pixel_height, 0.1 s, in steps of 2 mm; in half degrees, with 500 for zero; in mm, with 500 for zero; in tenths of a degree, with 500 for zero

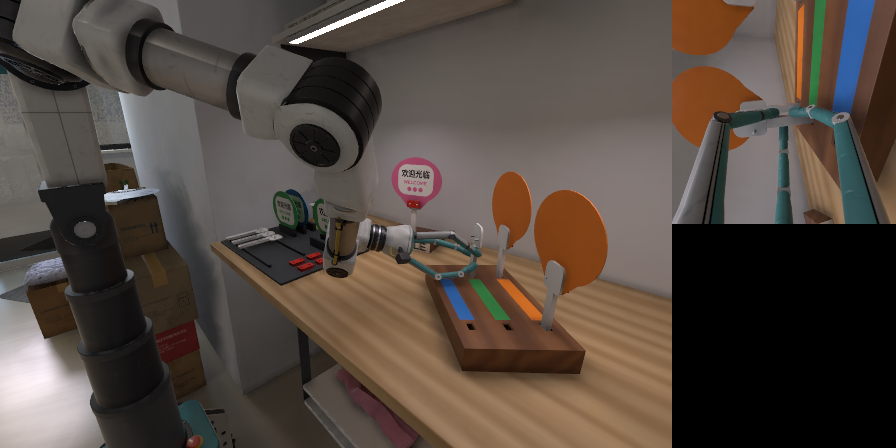R 293 296 631, 97 23 -6, -16 83 53, 19, tips 0 -15 199, 13 7 199, -16 9 200. Base. Camera 1209, -1 31 95, 100 4 0

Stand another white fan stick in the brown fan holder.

R471259454501500506484t500502499i497499499m505497498
